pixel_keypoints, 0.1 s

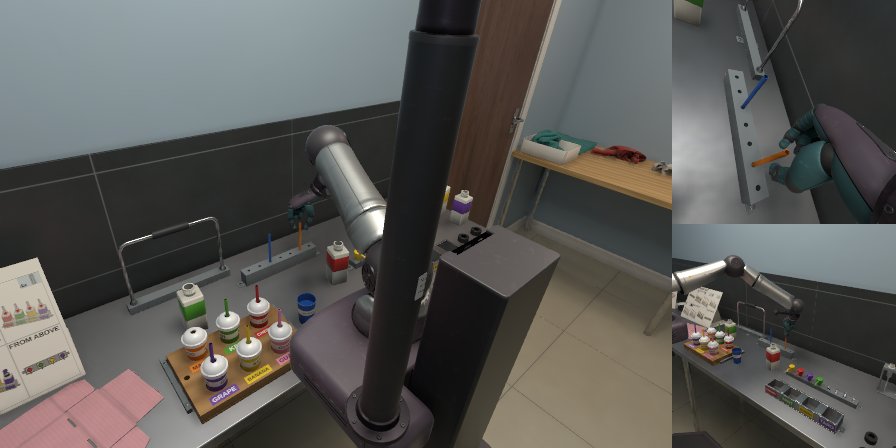R -121 6 1306, -5 85 52, -100 -4 -3, 12, tips 15 28 124, 15 66 125, 6 44 74, -10 40 66, -21 39 60. Base. Camera 828, 5 -85 -52

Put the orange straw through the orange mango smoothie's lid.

R464457503466505503460504503t500499500i500500500m500500500r500500500l500500500 B500500500
